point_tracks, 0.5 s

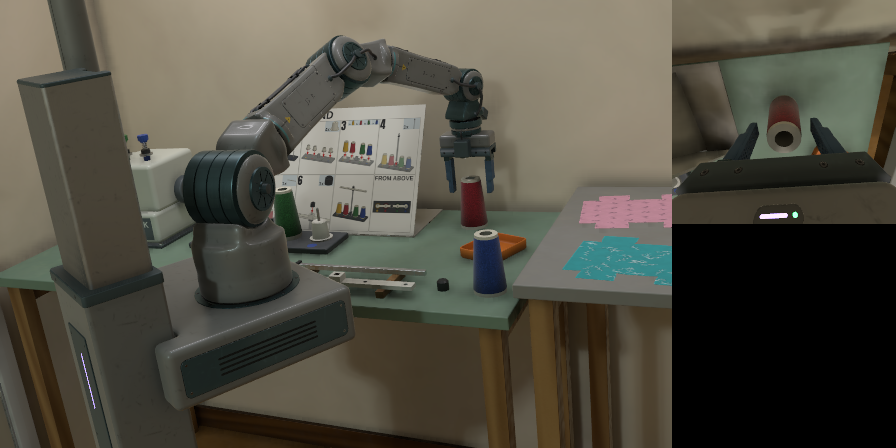R 296 -82 1788, 14 94 31, 88 2 -47, 74. Base. Camera 595, -13 -94 -30
0: (465.6, 132.2, 1.751)
1: (449.9, 185.6, 1.810)
2: (491.2, 185.7, 1.766)
base: (0.000, 0.000, 0.000)

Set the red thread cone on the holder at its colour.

0: (465.5, 132.2, 1.752)
1: (458.5, 185.6, 1.801)
2: (482.2, 185.7, 1.776)
